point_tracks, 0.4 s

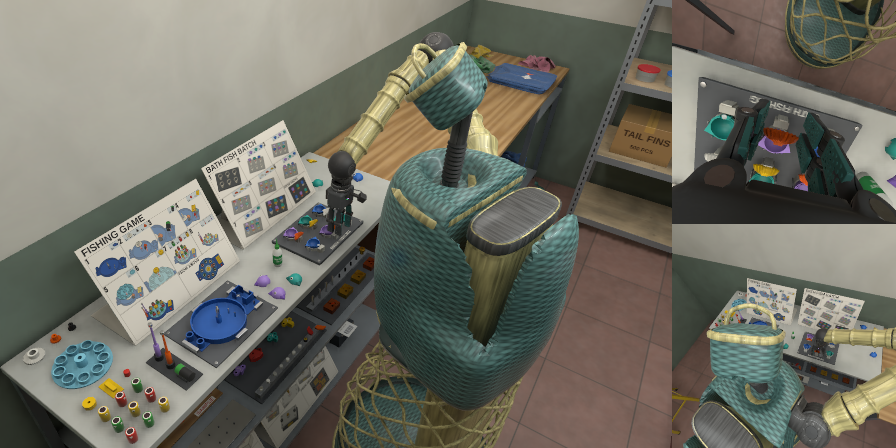R 11 1 1736, -3 79 61, -55 50 -68, 47. Camera 1137, 3 -79 -61
0: (339.7, 193.9, 1.663)
1: (343.7, 218.5, 1.758)
2: (333.0, 228.4, 1.713)

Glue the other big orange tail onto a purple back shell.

0: (339.0, 197.3, 1.672)
1: (342.5, 222.1, 1.765)
2: (332.7, 231.2, 1.724)
